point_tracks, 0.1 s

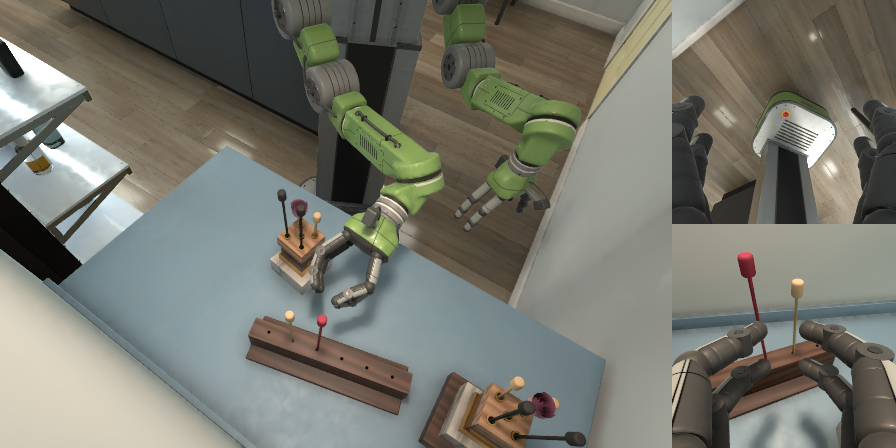R -10 109 616, -61 78 -17, -78 -55 30, 26, tips 19 -21 147, 18 21 146, -18 20 147, -18 -20 147. L 352 -29 866, -8 56 83, -92 29 -28, 126, tips 18 74 147, 18 -74 147, -18 -74 147, -18 74 147. Base. Camera 1580, 7 -56 -83
0: (372.5, 232.8, 0.636)
1: (339.8, 299.2, 0.609)
2: (317.9, 282.2, 0.622)
3: (0.019, -0.021, 0.147)
4: (0.018, 0.021, 0.146)
5: (-0.018, 0.020, 0.147)
6: (-0.018, -0.020, 0.147)
10: (514.1, 175.4, 0.767)
11: (463.1, 219.3, 0.846)
12: (514.5, 201.3, 0.887)
13: (0.018, 0.074, 0.147)
14: (0.018, -0.074, 0.147)
15: (-0.018, -0.074, 0.147)
16: (-0.018, 0.074, 0.147)
base: (0.000, 0.000, 0.000)

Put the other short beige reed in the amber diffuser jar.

0: (351.7, 226.0, 0.634)
1: (326.0, 295.7, 0.601)
2: (301.8, 281.1, 0.612)
3: (0.019, -0.022, 0.147)
10: (513.9, 175.1, 0.767)
11: (462.9, 219.1, 0.846)
12: (514.4, 201.1, 0.887)
